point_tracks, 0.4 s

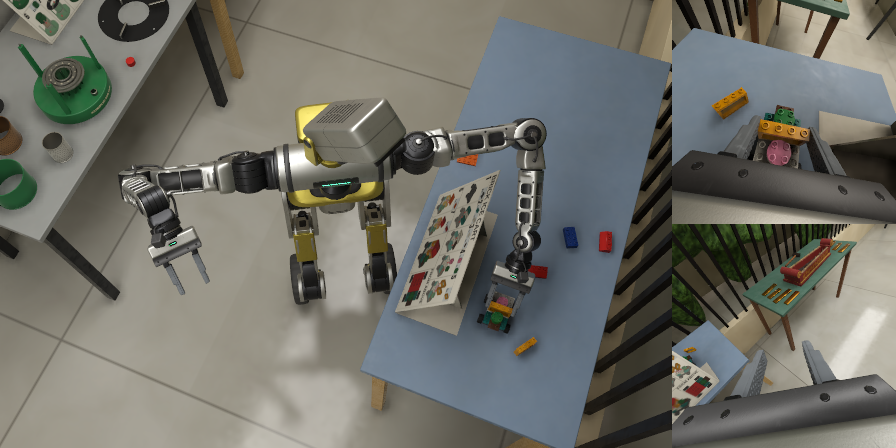R -328 137 1522, 39 90 20, -89 42 -15, 50. L 468 236 1876, -25 91 33, -92 -33 21, 63. Base. Camera 1914, -4 -42 -91
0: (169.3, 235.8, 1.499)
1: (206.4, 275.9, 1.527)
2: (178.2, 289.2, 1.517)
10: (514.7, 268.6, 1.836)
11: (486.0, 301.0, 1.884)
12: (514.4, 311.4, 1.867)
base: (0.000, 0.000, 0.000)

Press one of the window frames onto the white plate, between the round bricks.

0: (169.7, 236.1, 1.498)
1: (206.8, 276.2, 1.527)
2: (178.5, 289.5, 1.517)
10: (514.4, 269.5, 1.843)
11: (487.1, 301.8, 1.892)
12: (511.8, 311.1, 1.878)
